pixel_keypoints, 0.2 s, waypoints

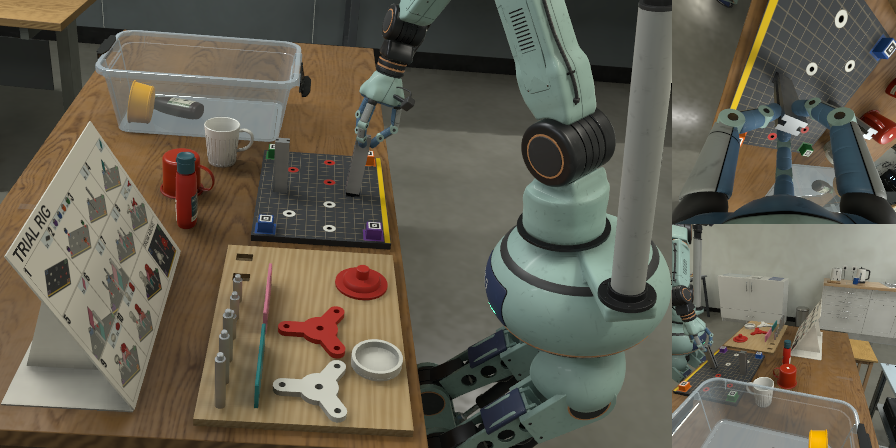R 67 -178 1691, -29 89 35, -96 -26 -13, 17, tips 0 -12 145, 16 9 146, -16 9 146. Base. Camera 862, 8 -85 -52

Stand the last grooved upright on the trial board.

R547298501535379500525375501t500506497i483496492m517495491 B500500500
